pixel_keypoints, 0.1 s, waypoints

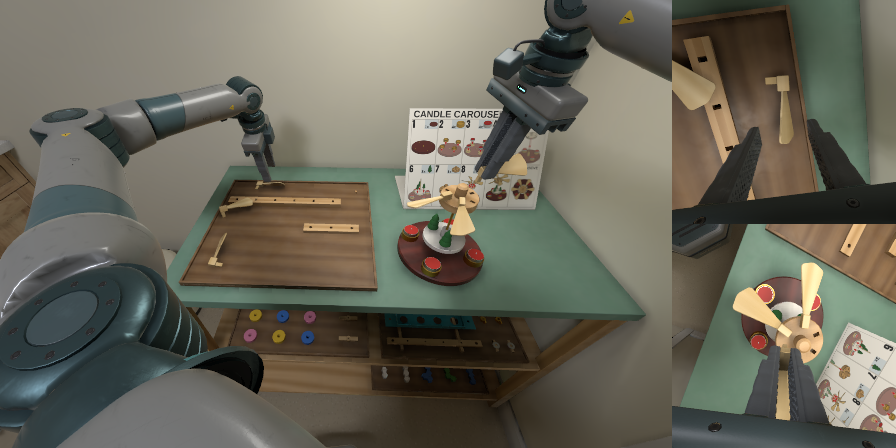R 283 -104 511, -3 61 79, -25 -77 59, 11. L -217 -173 882, 3 55 84, 7 -84 54, 55. Base. Head 40 43. Camera 567, 0 -73 -68

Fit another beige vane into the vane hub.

R682328548650422538648413527 L423377503435408503430433505 B500500500 E498500
